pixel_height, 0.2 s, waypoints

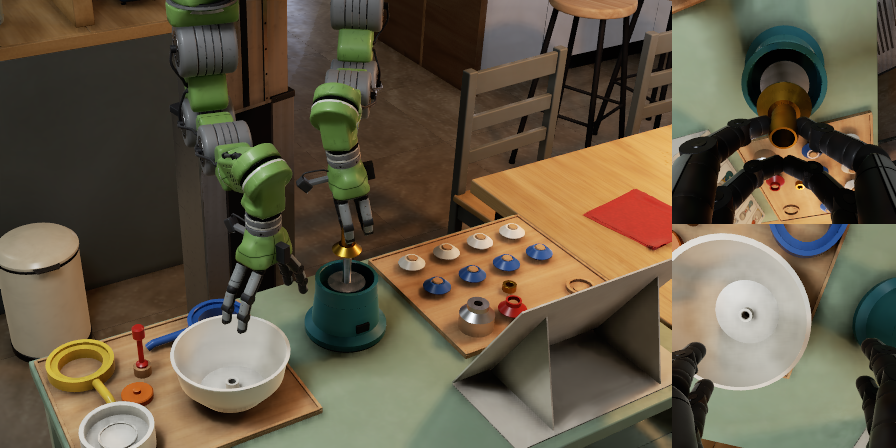R -102 961 1291, 0 100 0, 66 0 75, 126, tips 18 -74 147, 18 74 147, -18 74 147, -18 -74 147. L 54 919 1458, 17 98 3, -19 0 98, 17, tips 18 16 146, 18 -17 146, -18 -6 143, -18 6 143. Base. Camera 1144, 1 53 85, 100 -2 0

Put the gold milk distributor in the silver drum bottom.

R265300183500500500500r500500500 L356240200500500500485t500486494i500520492m500511495r500490495 B500500500
